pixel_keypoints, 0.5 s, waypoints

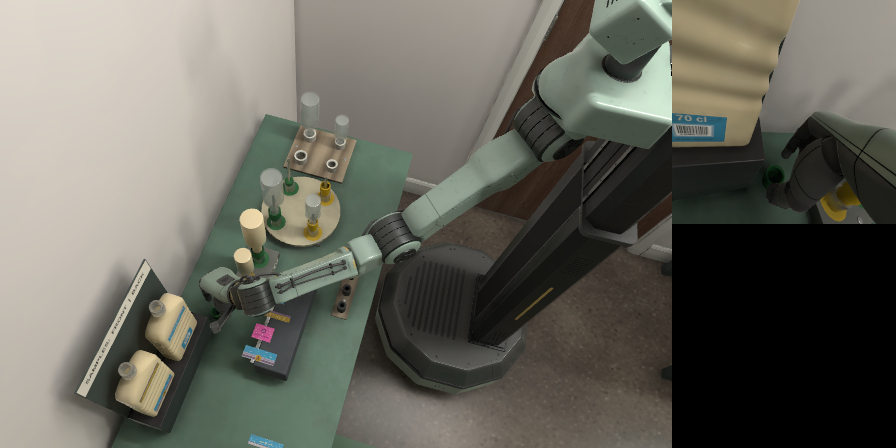R -310 211 1351, -19 57 80, -64 -69 33, 28, tips 20 23 149, 20 88 150, 8 52 89, -14 48 80. Base. Camera 1361, 5 -47 -88

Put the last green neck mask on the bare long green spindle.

R382594521386635521377617519t500500500i500500500m500500499r500500499 B500500500
